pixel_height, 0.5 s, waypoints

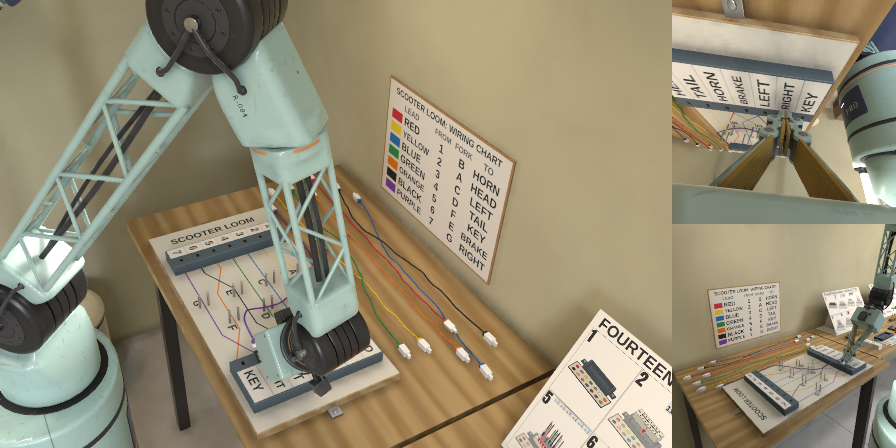R -95 955 889, -33 74 59, -87 0 -49, 0. Camera 1029, 2 59 81, 100 -4 0

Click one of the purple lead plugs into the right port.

R265356063
